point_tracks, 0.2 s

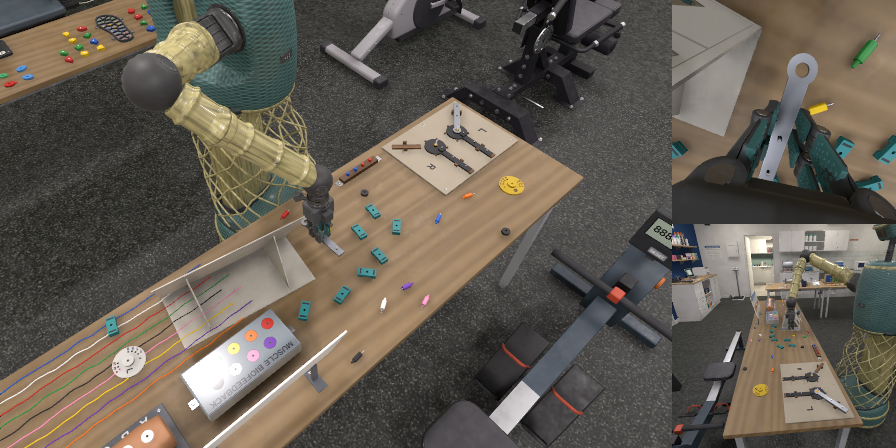R -51 24 1445, 0 61 79, 74 -53 41, 23. Base. Camera 1232, 0 -61 -79
0: (317.4, 205.7, 1.350)
1: (313.3, 234.4, 1.436)
2: (323.8, 226.9, 1.454)
base: (0.000, 0.000, 0.000)

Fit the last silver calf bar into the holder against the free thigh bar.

0: (320.3, 198.0, 1.328)
1: (318.8, 225.4, 1.419)
2: (323.8, 222.1, 1.427)
